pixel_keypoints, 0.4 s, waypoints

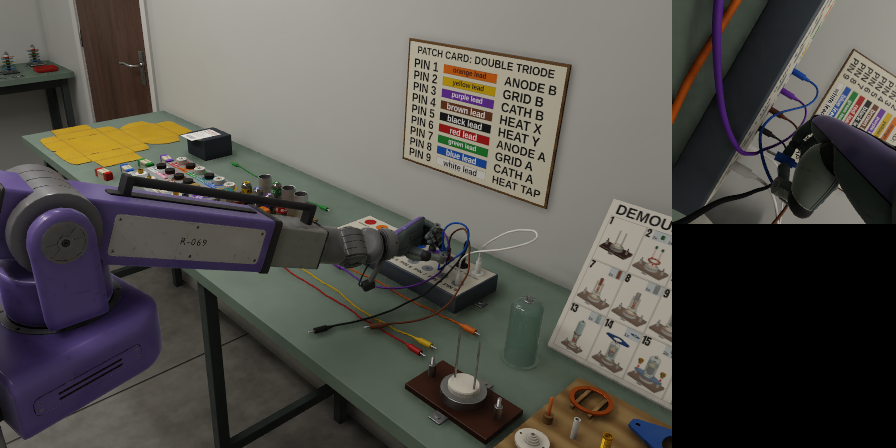R 242 61 1283, 96 26 -13, 24 -45 86, 0, tips 17 37 104, 19 59 104, 7 33 75, -8 30 68, -17 30 60. Base. Camera 708, 1 -90 -43

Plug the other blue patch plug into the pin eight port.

R558520501613548502613541502t500504498i501496498m500500500r499500498l501500501 B500500500
